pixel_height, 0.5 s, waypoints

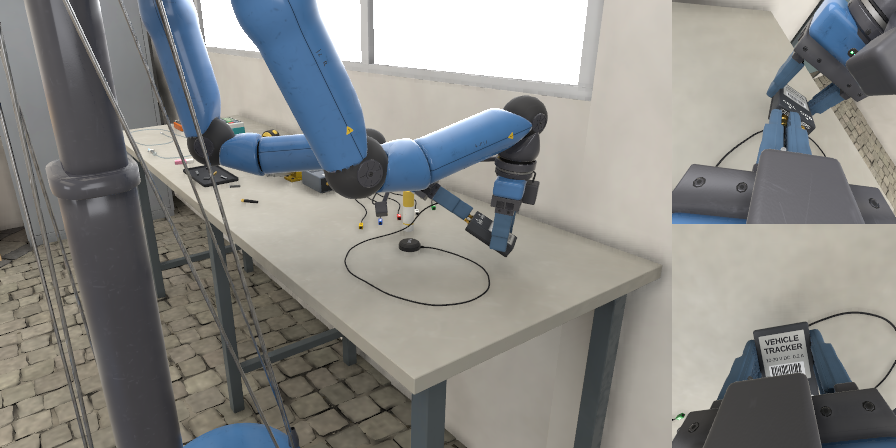R 292 410 942, -8 100 5, -41 1 -91, 55. L 229 372 985, 79 50 -36, -18 -37 -91, 7. Base. Camera 477, -1 37 93, 100 4 0

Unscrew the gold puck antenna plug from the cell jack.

R501235069499501500490 L462210104400437546493 B501500500
